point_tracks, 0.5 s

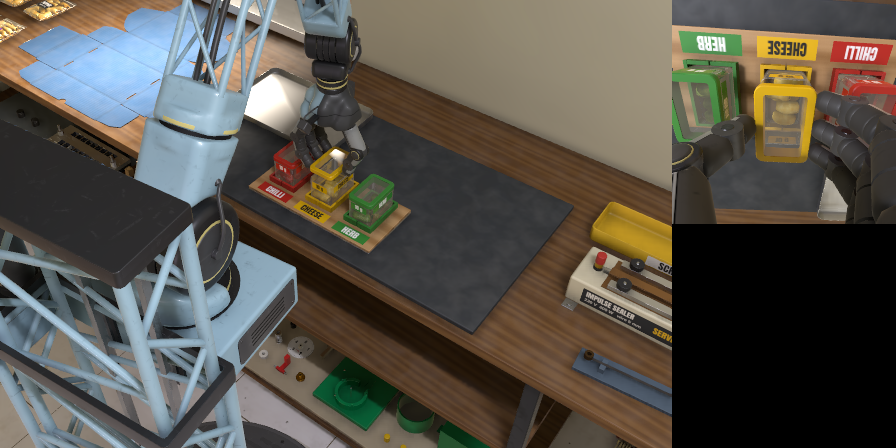R -7 -134 1559, 0 71 70, -80 -42 43, 54, tips 0 -40 176, 30 38 178, 0 38 178, -30 38 178. Base. Camera 1119, 0 -71 -70
0: (331.1, 109.1, 1.475)
1: (346.2, 164.3, 1.543)
2: (317.3, 150.3, 1.575)
3: (0.000, -0.040, 0.176)
4: (0.030, 0.038, 0.178)
5: (0.000, 0.038, 0.178)
6: (-0.030, 0.038, 0.178)
base: (0.000, 0.000, 0.000)

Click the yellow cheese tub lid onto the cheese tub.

0: (330.6, 114.8, 1.481)
1: (342.8, 167.7, 1.554)
2: (320.0, 156.2, 1.580)
3: (0.000, -0.031, 0.174)
4: (0.030, 0.034, 0.177)
5: (0.000, 0.034, 0.178)
6: (-0.030, 0.035, 0.178)
